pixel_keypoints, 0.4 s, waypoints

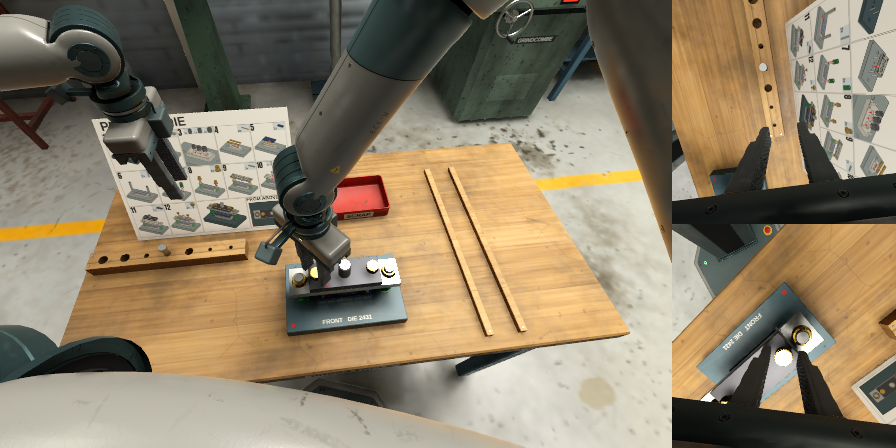R -39 91 595, 0 56 83, -72 -57 39, 37. L -310 -78 597, 0 56 83, -11 -83 55, 38. Base. Head 12 56. Camera 690, 0 -56 -83

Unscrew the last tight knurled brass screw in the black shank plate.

R475523503483574516476565492 L310366498 B500500500
